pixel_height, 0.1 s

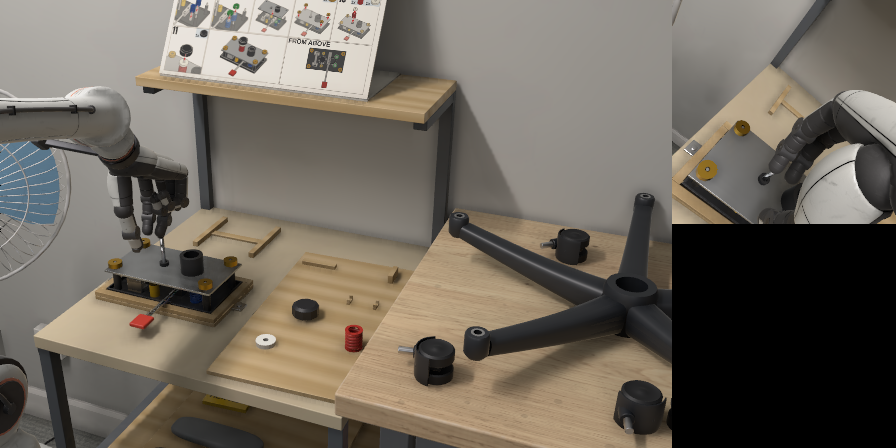R -331 641 1276, 1 100 -1, 29 0 96, 38, tips 21 36 177, 34 96 178, 9 96 178, -14 57 94, -30 55 84. Base. Camera 785, 0 44 90, 100 -1 0

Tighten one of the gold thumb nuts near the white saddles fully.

R132230143501471502499t500500500m500500500r500500500l500500500 B500500500
